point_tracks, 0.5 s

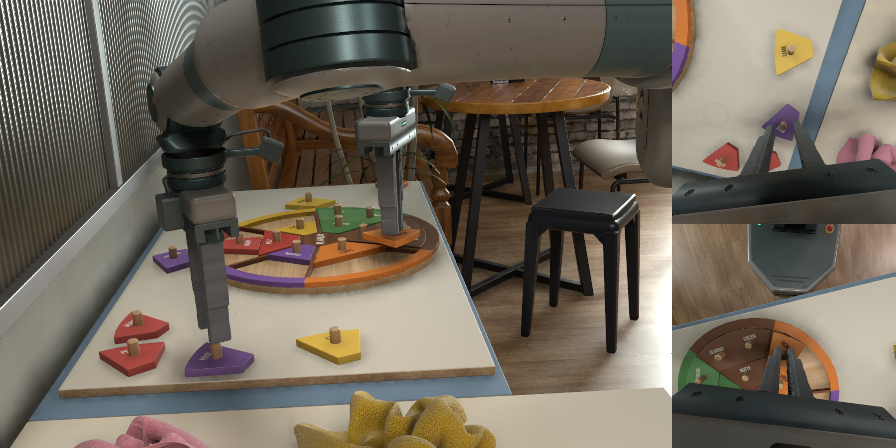R 84 1 1227, 7 96 29, -37 29 -88, 11. L -140 114 944, 6 96 29, 40 24 -88, 36. Base. Camera 1198, -6 -96 -29
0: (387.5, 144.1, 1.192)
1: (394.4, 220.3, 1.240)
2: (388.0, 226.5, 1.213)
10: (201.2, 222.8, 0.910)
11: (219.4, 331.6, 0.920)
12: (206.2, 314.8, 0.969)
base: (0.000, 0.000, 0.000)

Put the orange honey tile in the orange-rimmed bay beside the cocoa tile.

0: (387.8, 154.7, 1.196)
1: (393.1, 231.5, 1.239)
2: (388.8, 235.6, 1.221)
10: (202.2, 233.6, 0.914)
11: (220.4, 341.8, 0.924)
12: (207.1, 324.5, 0.973)
